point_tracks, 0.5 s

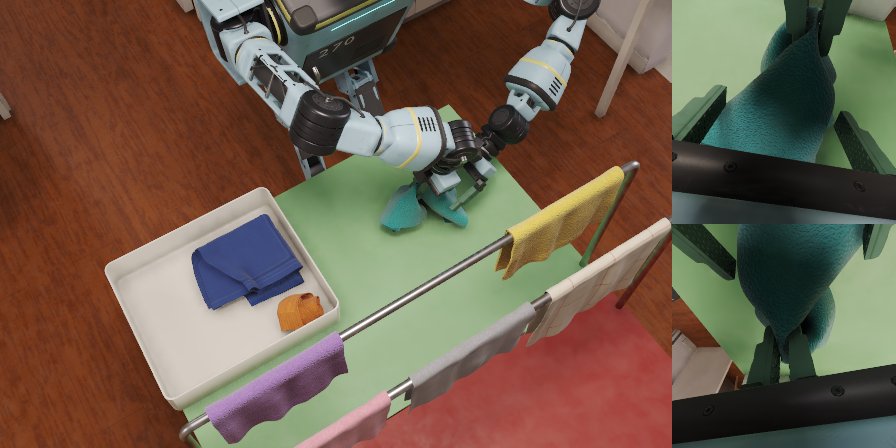R 184 -82 1724, -30 40 86, 50 84 -22, 10. L 241 -84 1765, -69 66 28, -52 -73 44, 107. Base. Camera 2372, -4 -49 -87
0: (438.7, 161.7, 1.620)
1: (413.0, 181.4, 1.727)
2: (420.0, 192.3, 1.721)
10: (478.3, 151.0, 1.731)
11: (423.8, 167.6, 1.793)
12: (455.7, 206.7, 1.736)
base: (0.000, 0.000, 0.000)

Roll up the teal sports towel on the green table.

0: (438.7, 161.6, 1.620)
1: (413.3, 181.6, 1.727)
2: (419.6, 191.6, 1.721)
10: (471.8, 156.1, 1.735)
11: (417.6, 172.6, 1.797)
12: (449.4, 211.7, 1.740)
